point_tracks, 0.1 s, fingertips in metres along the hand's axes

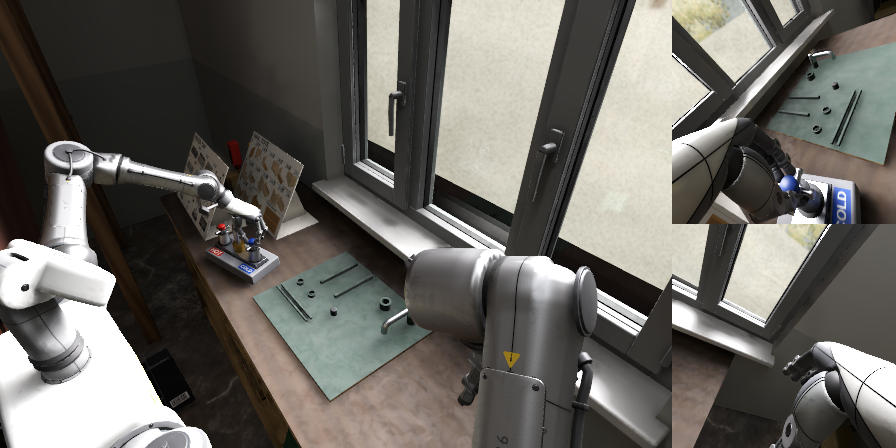R 218 197 513, 5 82 58, 96 -20 20, 104, tips 9 -10 133, 25 112 135, 7 113 135, -11 113 131. L -276 50 1309, 5 83 56, -100 6 0, 18, tips 15 -32 135, 26 -65 136, 7 -67 135, -11 -47 60. Base. Camera 1690, -5 -82 -57
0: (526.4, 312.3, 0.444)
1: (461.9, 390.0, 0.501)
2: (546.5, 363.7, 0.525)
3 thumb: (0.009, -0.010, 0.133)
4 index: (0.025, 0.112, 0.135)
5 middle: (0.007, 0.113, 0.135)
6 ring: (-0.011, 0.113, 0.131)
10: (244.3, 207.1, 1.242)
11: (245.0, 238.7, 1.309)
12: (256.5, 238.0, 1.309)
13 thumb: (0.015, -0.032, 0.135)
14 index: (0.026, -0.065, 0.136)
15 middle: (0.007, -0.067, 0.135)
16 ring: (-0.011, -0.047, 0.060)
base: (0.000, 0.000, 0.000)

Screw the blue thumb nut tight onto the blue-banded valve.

0: (526.6, 312.3, 0.444)
1: (461.9, 390.0, 0.501)
2: (546.6, 363.7, 0.525)
10: (244.1, 207.9, 1.241)
11: (247.4, 238.5, 1.311)
12: (253.9, 238.9, 1.308)
13 thumb: (0.016, -0.040, 0.133)
14 index: (0.025, -0.058, 0.133)
15 middle: (0.007, -0.064, 0.135)
